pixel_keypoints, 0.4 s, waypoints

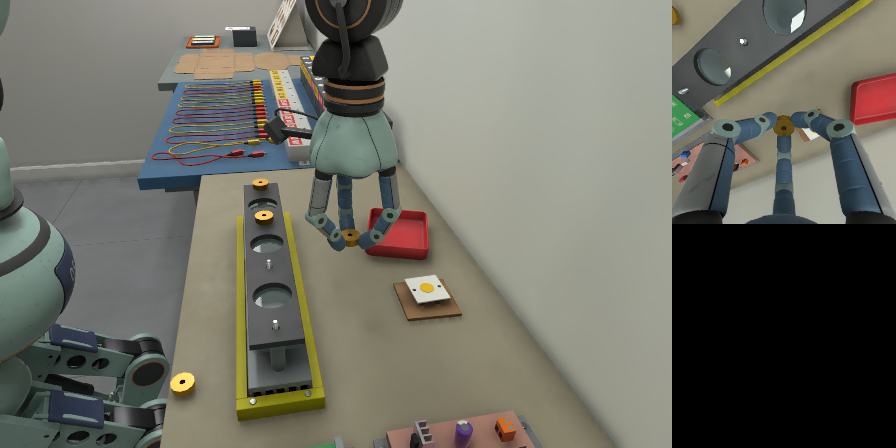R 17 12 526, 0 85 52, 78 -32 54, 18, tips 0 -17 146, 15 9 146, -14 9 147. Base. Camera 414, 1 -85 -52

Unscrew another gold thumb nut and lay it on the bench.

R516378508504522527524521489t500514493i486490492m517488490 B500500500
